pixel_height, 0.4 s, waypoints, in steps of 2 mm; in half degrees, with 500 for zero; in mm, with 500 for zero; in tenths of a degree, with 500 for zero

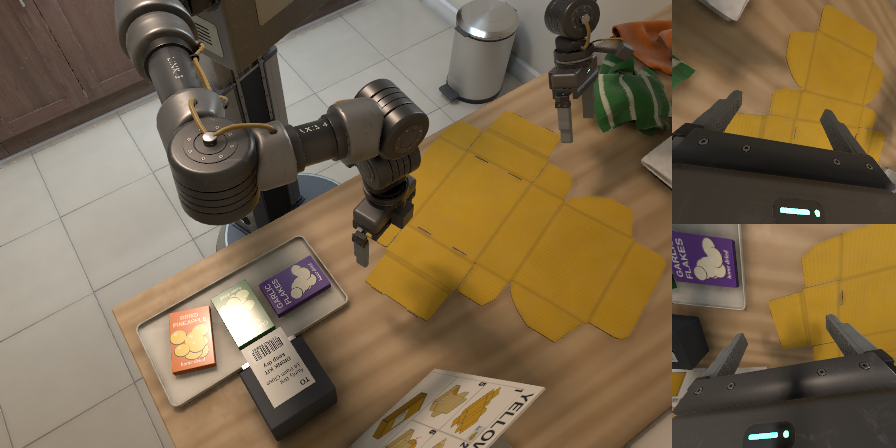R 45 828 519, 0 100 0, 62 0 79, 110. L 440 840 776, 22 86 -46, -60 -25 -76, 110. Base. Camera 1825, -4 83 55, 100 5 0

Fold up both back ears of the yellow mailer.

R394238496499465497460 L564136480510501502460 B500500501
